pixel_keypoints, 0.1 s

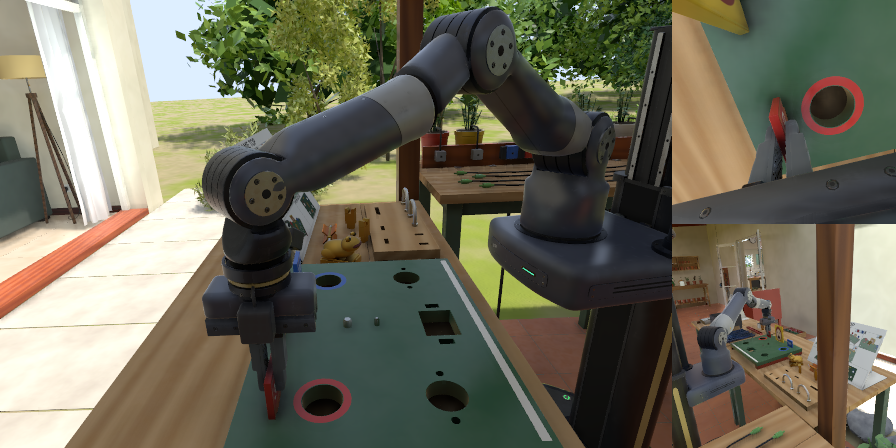R -73 174 449, 5 94 34, 100 -4 -1, 7. Base. Camera 393, -5 -94 -34

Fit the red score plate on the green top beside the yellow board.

R424589502427728502445727502
